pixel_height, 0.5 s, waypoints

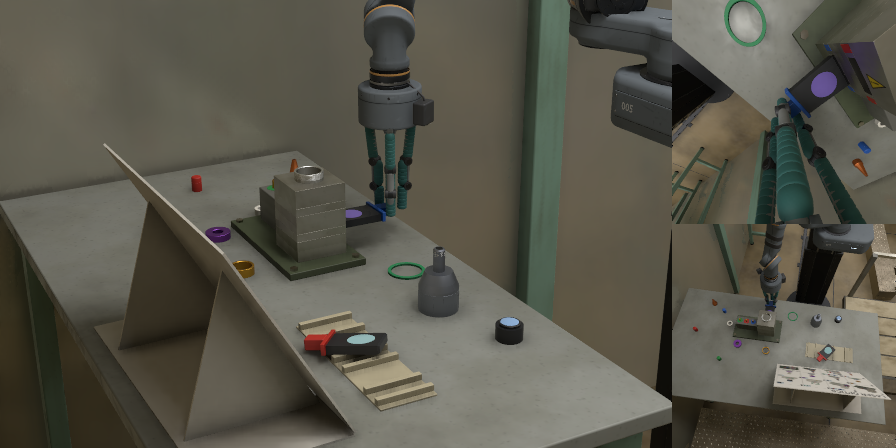R 76 656 1704, 1 100 0, -89 1 -46, 26. Camera 719, -1 38 93, 100 2 0

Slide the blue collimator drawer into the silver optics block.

R368206064500502500476
